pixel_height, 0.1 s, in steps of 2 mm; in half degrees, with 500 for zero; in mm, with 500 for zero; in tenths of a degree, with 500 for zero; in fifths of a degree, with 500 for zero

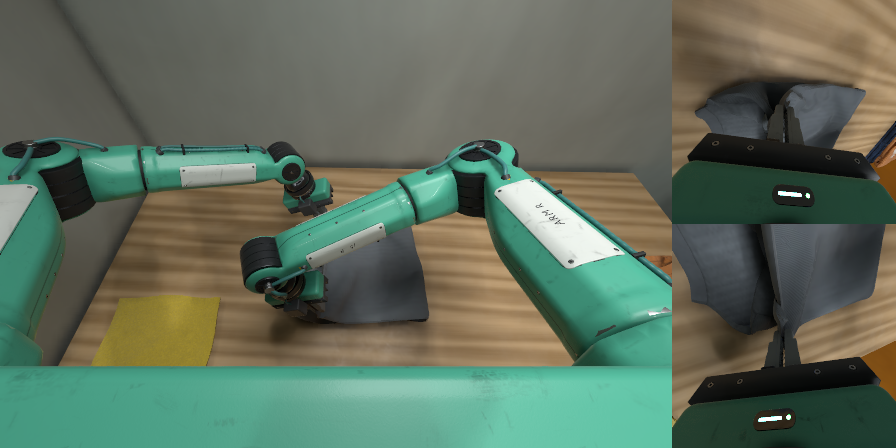R -38 620 223, 37 93 0, 93 -37 0, 4. L -30 622 459, 37 93 -1, 93 -37 0, 4. Base. Head 0 54. Camera 1509, 0 82 58, 100 0 0

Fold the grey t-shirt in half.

R312309433501500489496 L320223432500500488496 B500500500
